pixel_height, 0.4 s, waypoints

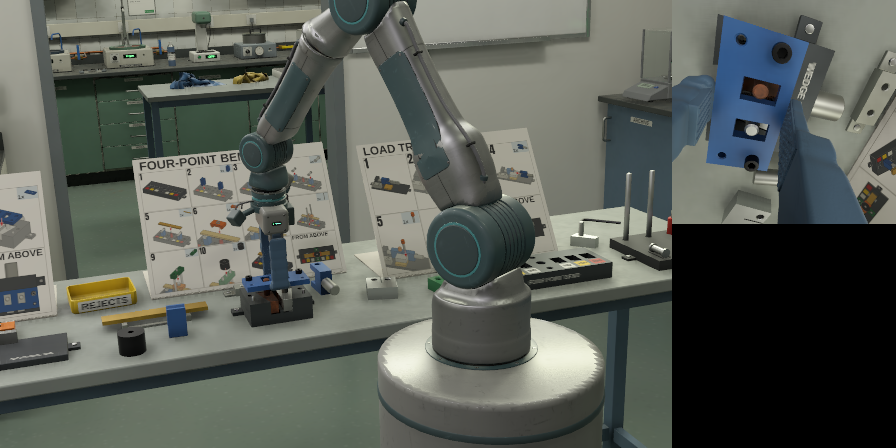R -146 558 1628, -2 99 10, -28 -11 95, 56. Base. Camera 637, -1 28 96, 100 4 0

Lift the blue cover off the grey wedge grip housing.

R298252117499500500488 B500500500
